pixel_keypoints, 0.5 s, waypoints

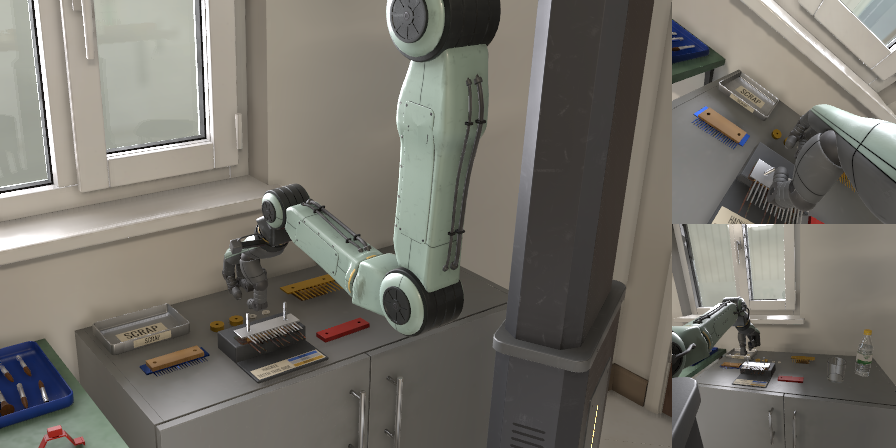R -173 155 1638, -1 94 34, -57 -28 77, 20, tips 22 29 128, 23 84 130, 8 52 90, -13 48 79. Base. Camera 1653, 2 -93 -36

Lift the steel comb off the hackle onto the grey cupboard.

R426558514433647514422637514t500500500i500500500m500500500r500500500 B500500500
